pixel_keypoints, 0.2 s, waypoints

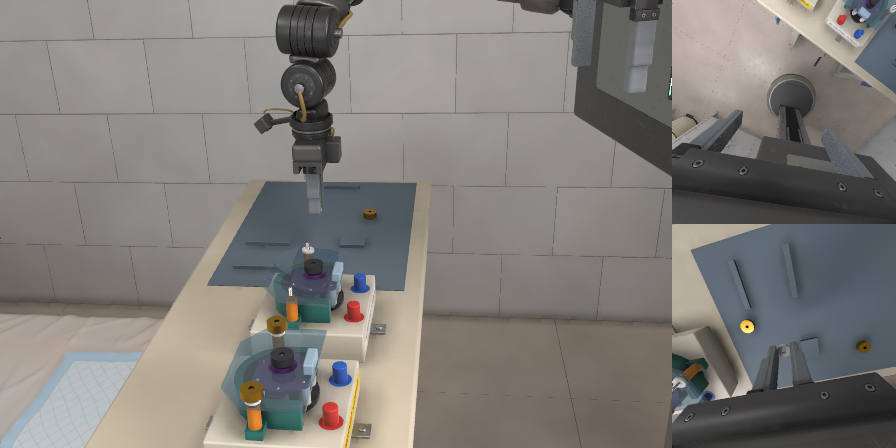R -33 -35 1335, 4 91 42, 14 -42 89, 17. L 292 -169 863, 5 91 42, -18 -40 90, 110. Base. Camera 623, -4 -91 -42

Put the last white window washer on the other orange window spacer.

R470372456473482463476474453 L779115499741246499798287499 B500500500
